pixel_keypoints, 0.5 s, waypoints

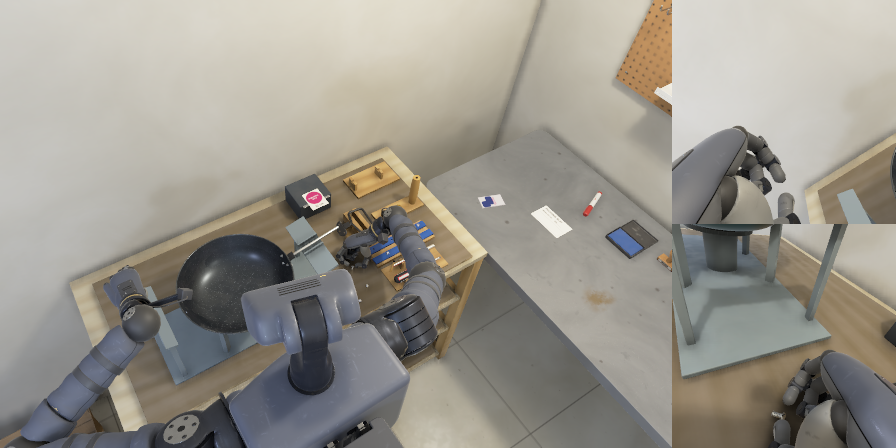R 51 137 1763, -12 88 45, -97 -20 14, 7, tips 17 31 106, 18 63 108, 6 43 74, -10 40 66, -21 39 59. L -470 154 1303, -24 28 93, 48 87 -14, 4, tips 18 -33 106, 18 -61 107, 7 -43 74, -10 -40 66, -21 -39 60. Base. Camera 1478, 2 -62 -78

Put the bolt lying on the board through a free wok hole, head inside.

R520515502518565502512564501t500500500i500500500m500500500r500500500l500500500 L295582500303605500297588500t500500500i500500500m500500499r500500499l500500500
